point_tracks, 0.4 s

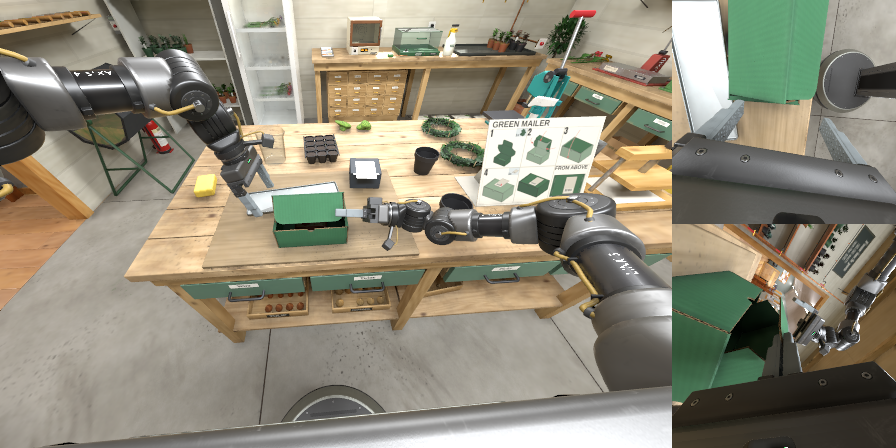R 10 -30 609, -100 -3 -6, 6 4 -100, 2. L -194 -72 597, 28 66 70, -5 74 -67, 106. Base. Camera 585, 0 -68 -74
0: (382.0, 213.4, 0.616)
1: (338.3, 211.8, 0.620)
2: (338.9, 211.8, 0.599)
10: (235.8, 157.2, 0.513)
11: (255.4, 212.8, 0.554)
12: (268.3, 181.6, 0.639)
base: (0.000, 0.000, 0.000)

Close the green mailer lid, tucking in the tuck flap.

0: (383.1, 213.0, 0.604)
1: (338.4, 212.2, 0.610)
2: (338.9, 210.8, 0.590)
10: (263.3, 153.4, 0.531)
11: (285.4, 206.8, 0.558)
12: (289.7, 181.1, 0.654)
